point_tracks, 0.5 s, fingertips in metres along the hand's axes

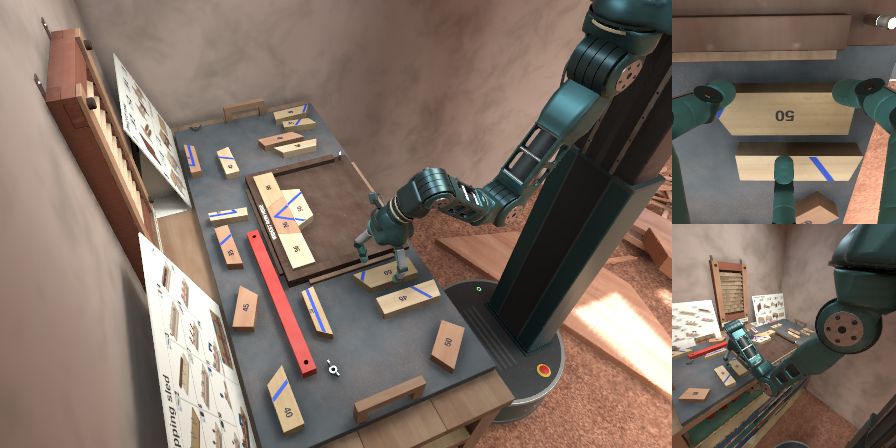R 117 84 1018, 0 69 72, 99 11 -10, 84, tips 0 -50 152, 44 25 152, -44 25 153. Base. Camera 872, 1 -69 -72
0: (390.5, 223.4, 0.931)
1: (363.3, 256.4, 1.023)
2: (408.0, 261.6, 1.013)
3 thumb: (0.000, -0.050, 0.152)
4 index: (0.044, 0.025, 0.152)
5 middle: (-0.044, 0.025, 0.153)
base: (0.000, 0.000, 0.000)

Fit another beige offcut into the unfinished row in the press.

0: (389.0, 232.2, 0.951)
1: (362.4, 263.9, 1.043)
2: (406.3, 269.0, 1.033)
3 thumb: (0.000, -0.049, 0.153)
4 index: (0.043, 0.025, 0.152)
5 middle: (-0.044, 0.026, 0.153)
